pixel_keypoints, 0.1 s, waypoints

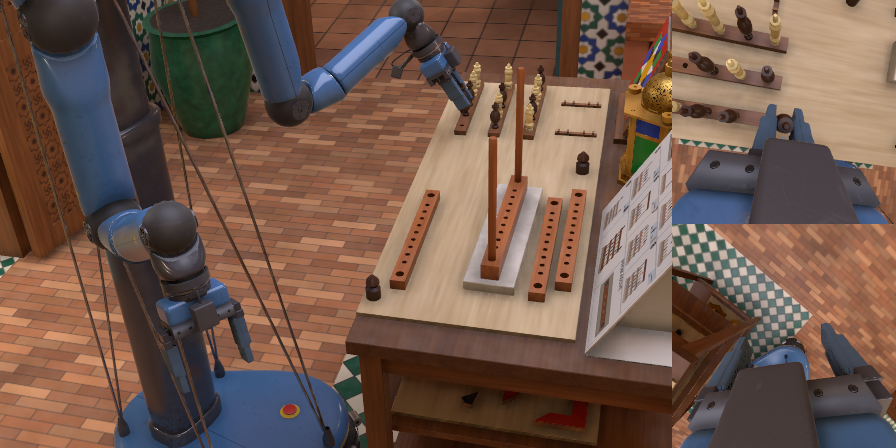R -178 210 1377, 24 92 32, -84 36 -41, 94. L 277 -271 2053, 58 75 32, -29 56 -78, 21. Base. Camera 1890, -8 -83 -55

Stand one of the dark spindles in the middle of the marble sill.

R355604499412688500343738499 L596266465625338470627331462 B500500500
